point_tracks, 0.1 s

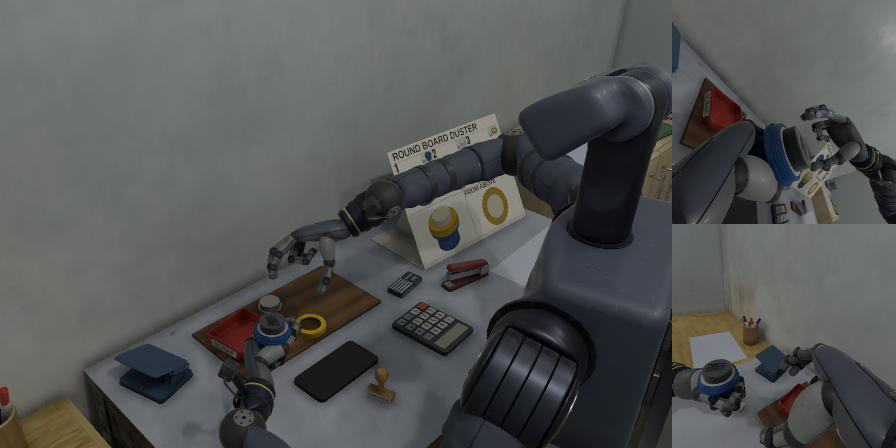R -71 104 1233, -32 95 -2, -95 -32 3, 77, tips 15 1 124, 24 92 125, 6 93 125, -10 41 65, -22 39 59. L -74 184 1186, 72 -50 47, 64 25 -72, 0, tips 16 -46 120, 23 -55 122, 6 -46 122, -10 -43 55, -22 -42 51. Camera 1678, 1 -86 -50
0: (317.3, 217.9, 1.236)
1: (321.5, 287.6, 1.232)
2: (272.1, 271.0, 1.235)
3: (0.015, 0.001, 0.124)
4: (0.024, 0.092, 0.125)
5: (0.006, 0.093, 0.125)
6: (-0.010, 0.041, 0.065)
7: (-0.022, 0.039, 0.059)
10: (240.4, 366.9, 1.130)
11: (297.0, 328.2, 1.179)
12: (290.3, 324.1, 1.194)
13: (0.016, -0.046, 0.120)
14: (0.023, -0.055, 0.122)
15: (0.006, -0.046, 0.122)
16: (-0.010, -0.043, 0.055)
17: (-0.022, -0.042, 0.051)

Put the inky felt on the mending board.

0: (321.0, 218.9, 1.204)
1: (315.2, 290.3, 1.181)
2: (268.5, 267.3, 1.204)
6: (-0.010, 0.041, 0.066)
7: (-0.022, 0.040, 0.059)
10: (240.4, 366.9, 1.129)
11: (297.0, 328.2, 1.179)
12: (290.3, 324.2, 1.193)
13: (0.008, -0.058, 0.115)
14: (0.022, -0.048, 0.119)
15: (0.006, -0.047, 0.122)
17: (-0.021, -0.041, 0.051)
